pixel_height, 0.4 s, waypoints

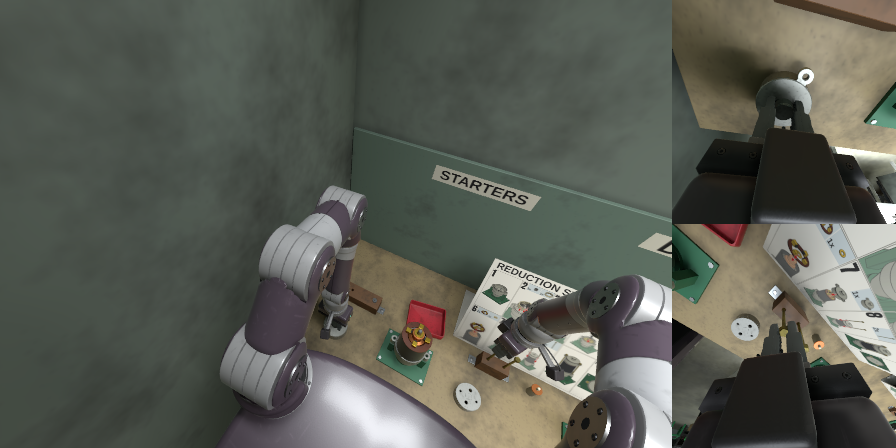R 448 784 227, 0 100 1, 90 -1 45, 12. L -2 883 341, 0 100 -1, 87 0 -49, 26. Base. Camera 926, 0 75 66, 100 0 0

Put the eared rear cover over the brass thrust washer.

R500349142500500500488 L335320056501500500490 B500500500
